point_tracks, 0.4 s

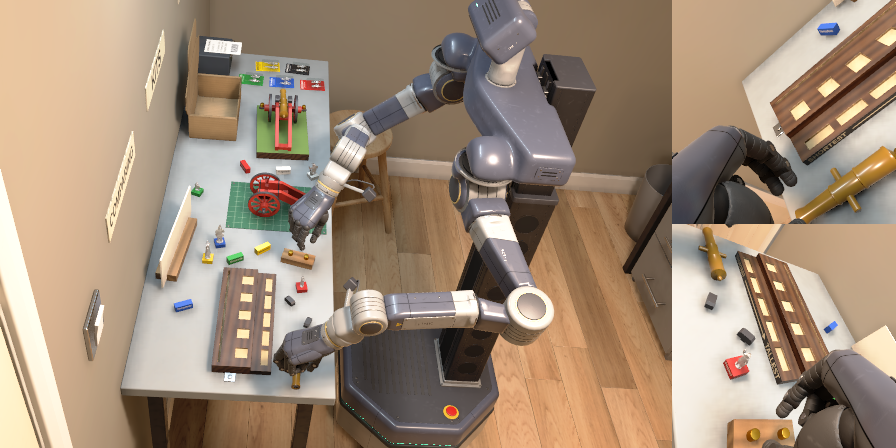R -68 44 1755, -15 72 68, -67 43 -60, 11, tips 15 28 124, 15 65 125, 6 44 74, -10 40 66, -21 39 59. L -75 293 1507, -12 72 69, 99 10 6, 28, tips 15 -25 124, 23 -68 126, 6 -68 125, -10 -40 66, -21 -39 60. Base. Camera 2138, 12 -72 -69
0: (313.2, 204.8, 1.674)
1: (311.3, 238.5, 1.765)
2: (302.3, 244.3, 1.746)
3: (0.015, 0.028, 0.124)
4: (0.015, 0.065, 0.125)
5: (0.006, 0.044, 0.074)
6: (-0.010, 0.040, 0.066)
7: (-0.021, 0.039, 0.059)
10: (303.6, 328.7, 1.424)
11: (310.2, 365.5, 1.508)
12: (287.2, 363.4, 1.505)
13: (0.015, -0.025, 0.124)
14: (0.023, -0.068, 0.126)
15: (0.006, -0.068, 0.125)
16: (-0.010, -0.040, 0.066)
17: (-0.021, -0.039, 0.060)
base: (0.000, 0.000, 0.000)

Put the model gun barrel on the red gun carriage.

0: (312.9, 207.3, 1.676)
1: (311.7, 241.4, 1.766)
2: (302.3, 247.1, 1.747)
4: (0.015, 0.066, 0.125)
6: (-0.010, 0.040, 0.065)
7: (-0.021, 0.039, 0.060)
10: (303.3, 330.2, 1.428)
11: (309.5, 366.3, 1.513)
12: (286.7, 364.8, 1.509)
13: (0.015, -0.026, 0.124)
14: (0.023, -0.069, 0.126)
15: (0.006, -0.068, 0.126)
17: (-0.021, -0.040, 0.059)
